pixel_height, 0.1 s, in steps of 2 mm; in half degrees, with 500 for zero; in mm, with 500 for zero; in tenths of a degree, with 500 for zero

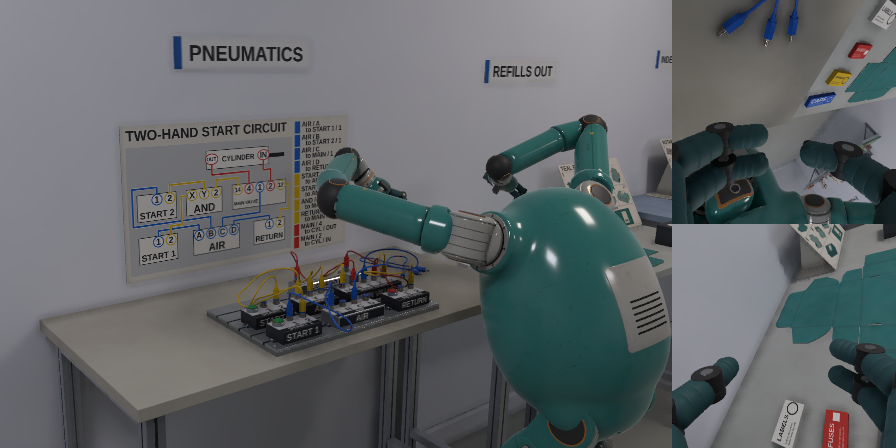R 533 413 2207, 31 42 85, 81 36 -47, 70, tips 0 -44 144, 12 43 146, -12 43 145. L 202 462 1977, 71 70 5, 44 -49 75, 21, tips 0 20 129, 12 -19 131, -12 -18 131. Base. Camera 1489, 0 24 97, 100 -2 0

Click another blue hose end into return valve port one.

R505188538500500500499t500501500i500500500m500500500 L409226500474485503501t500500500i500499500m500500500 B500500500
